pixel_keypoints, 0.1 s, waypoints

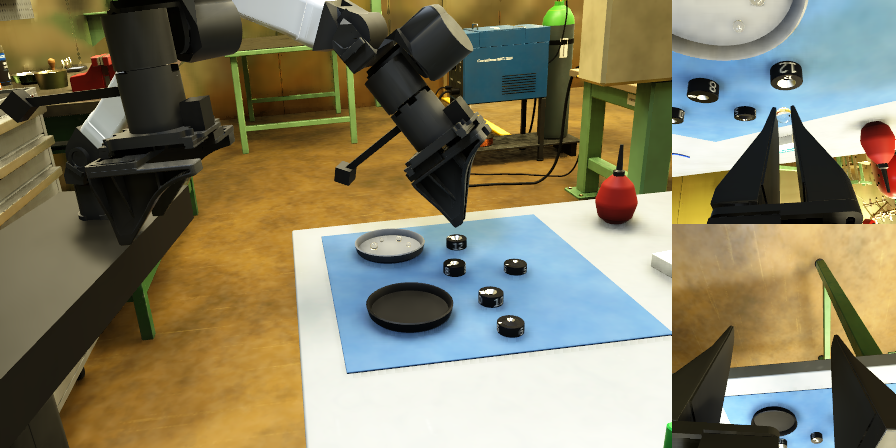R -197 -5 605, 13 93 35, 13 -37 92, 75. L 146 -10 739, 63 78 5, 37 -36 86, 11. Camera 312, -7 -93 -36

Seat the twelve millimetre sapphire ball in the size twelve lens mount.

R274314500 L558389507617497509613508514
